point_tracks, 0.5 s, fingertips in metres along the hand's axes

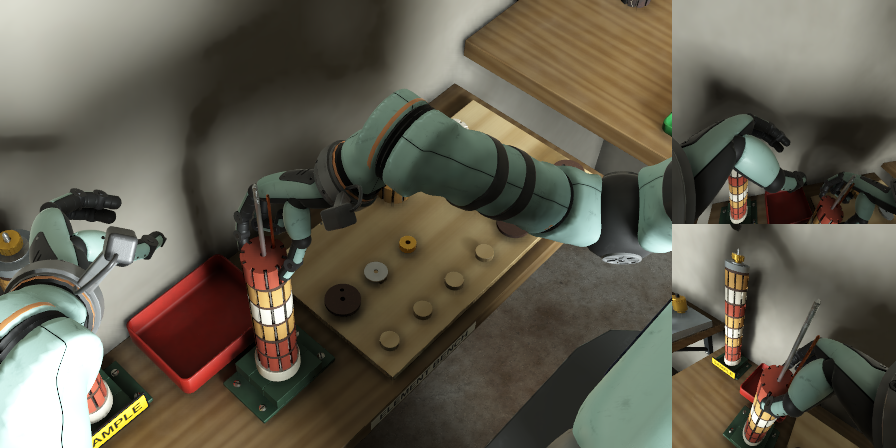R -70 31 885, -27 82 50, -78 -50 39, 27, tips 13 12 105, 12 66 106, 5 37 53. L -166 0 725, 52 -15 84, 78 49 -39, 40, tips 13 -13 104, 18 -65 105, 4 -66 105. Base. Camera 949, -2 -62 -79
0: (293.8, 149.1, 0.825)
1: (281.4, 266.8, 0.876)
2: (245.5, 242.3, 0.894)
3 thumb: (0.013, 0.012, 0.105)
4 index: (0.012, 0.066, 0.106)
5 middle: (0.005, 0.037, 0.053)
10: (4.6, 249.9, 0.624)
11: (154.2, 241.7, 0.713)
12: (103.3, 205.0, 0.736)
13 thumb: (0.013, -0.013, 0.104)
14 index: (0.018, -0.065, 0.105)
15 middle: (0.004, -0.066, 0.105)
base: (0.000, 0.000, 0.000)

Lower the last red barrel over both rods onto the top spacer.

0: (323.9, 127.5, 0.858)
1: (314.5, 245.2, 0.905)
2: (272.3, 219.6, 0.926)
3 thumb: (0.013, 0.007, 0.105)
4 index: (0.012, 0.072, 0.106)
5 middle: (0.005, 0.036, 0.059)
10: (4.8, 249.1, 0.624)
11: (154.5, 241.4, 0.713)
12: (103.2, 204.4, 0.737)
13 thumb: (0.012, -0.013, 0.104)
